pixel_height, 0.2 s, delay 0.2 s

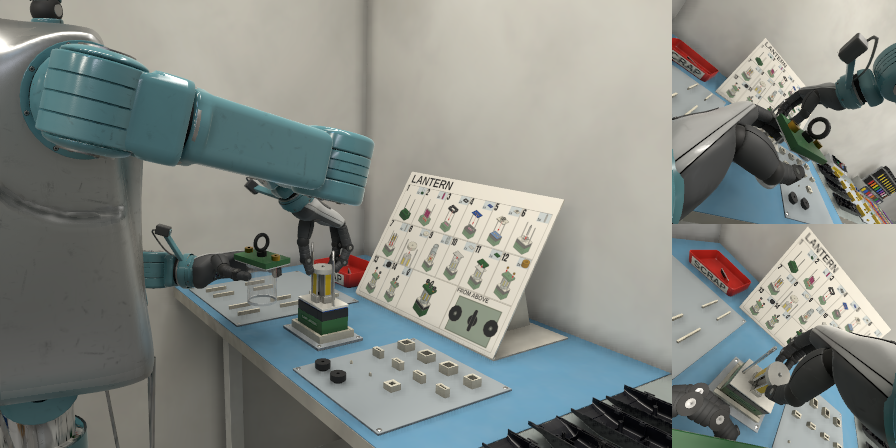R -23 326 1154, 0 100 0, 85 0 53, 35, tips 15 21 124, 24 70 125, 6 71 125. L -133 328 1114, 70 0 -72, -72 0 -70, 47, tips 15 -15 124, 24 -78 125, 7 -78 125. Base. Camera 455, 0 21 98, 100 -1 0

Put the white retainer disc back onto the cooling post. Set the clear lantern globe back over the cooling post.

R322264130500500500506t501497500i500504500m500504500 L259271128500500500486t501485498i500508499m500507498 B500500500
